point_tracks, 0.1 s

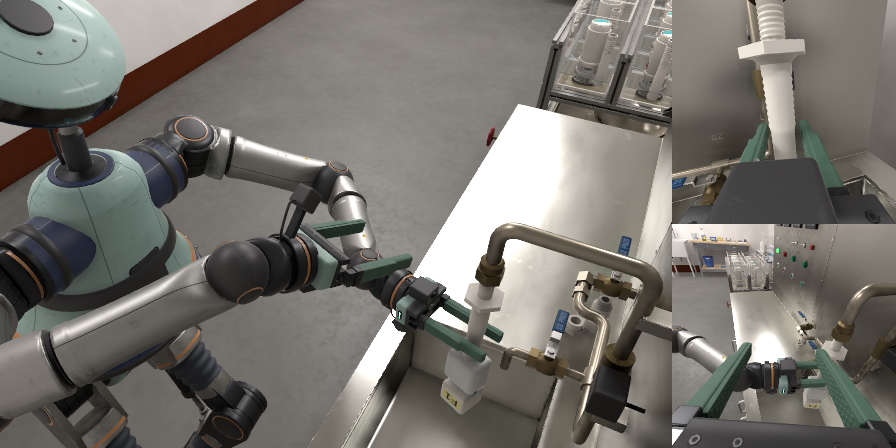R 57 26 808, 71 -11 69, 64 50 -58, 80. L 221 176 888, 74 44 -51, -67 48 -57, 38. Camera 1150, 1 -76 -65
0: (311.1, 256.1, 0.725)
1: (353.1, 224.0, 0.837)
2: (404.2, 262.6, 0.779)
10: (418.6, 301.6, 0.949)
11: (474.5, 354.5, 0.872)
12: (495.2, 331.3, 0.905)

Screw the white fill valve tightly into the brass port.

0: (311.4, 255.9, 0.725)
1: (353.1, 223.9, 0.837)
2: (404.4, 262.5, 0.778)
10: (433.5, 292.4, 0.963)
11: (467.2, 352.9, 0.873)
12: (497.9, 337.4, 0.895)
